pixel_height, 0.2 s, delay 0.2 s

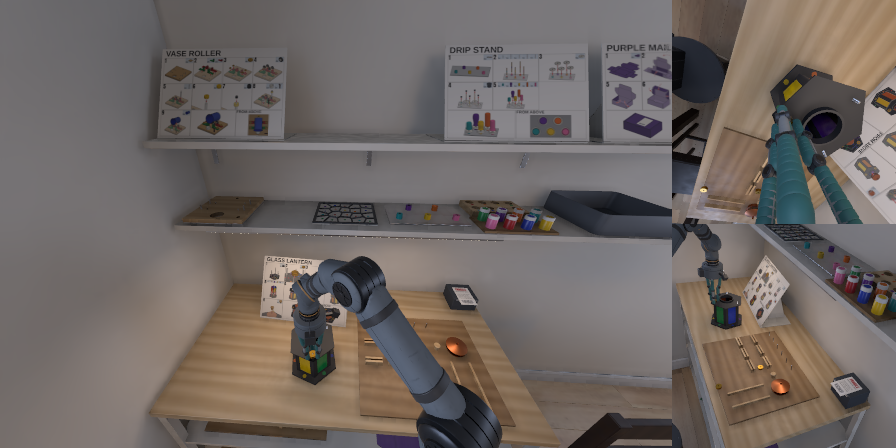R -82 762 483, 0 100 0, -91 0 41, 24. Base. Camera 918, 0 47 88, 100 0 0

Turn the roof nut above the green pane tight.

R312352156500610500495 B500500500
